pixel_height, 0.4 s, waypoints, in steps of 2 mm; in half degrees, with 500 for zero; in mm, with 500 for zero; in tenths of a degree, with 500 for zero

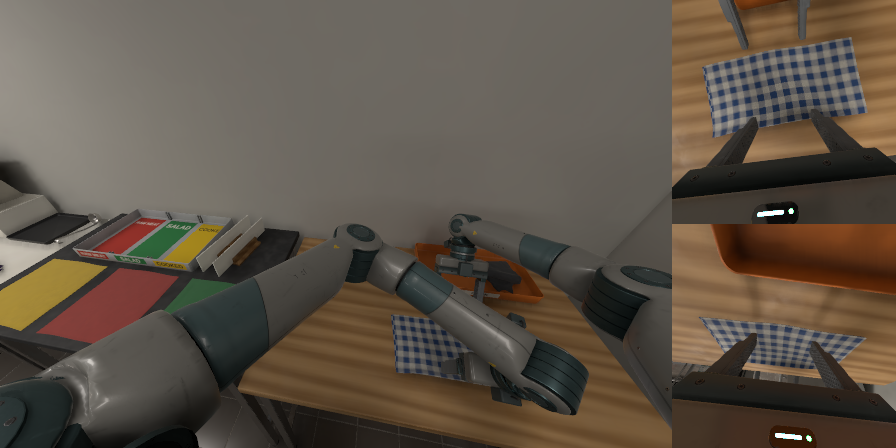R 348 605 383, -11 84 -54, 98 0 -19, 99. L 317 602 224, 7 93 36, 98 0 -20, 99. Base. Camera 1473, 0 59 81, 100 0 0

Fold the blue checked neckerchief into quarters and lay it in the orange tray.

R450323418500498500500 L463373417499497500500 B500500500
